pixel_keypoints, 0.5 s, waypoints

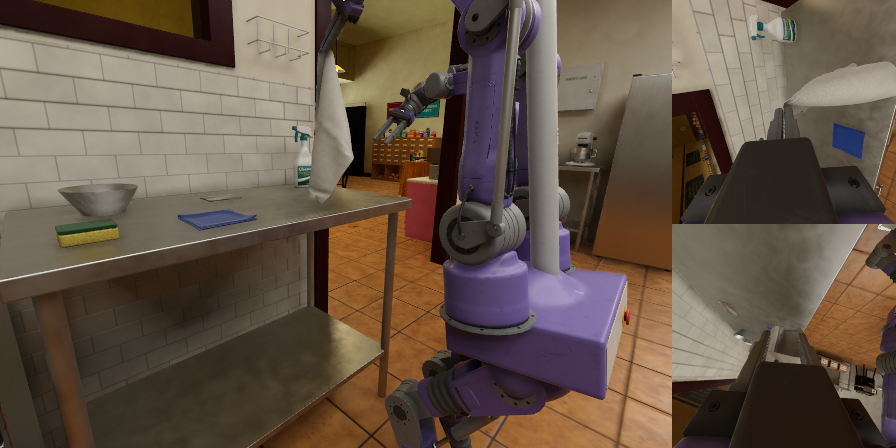R 161 -297 1114, -64 74 -18, 67 43 -60, 39. L -29 -491 873, -48 46 74, 44 86 -25, 2. Camera 1102, 2 -97 -25

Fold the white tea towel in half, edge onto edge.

R565339500537369503552378497 L510171500489237501488232499
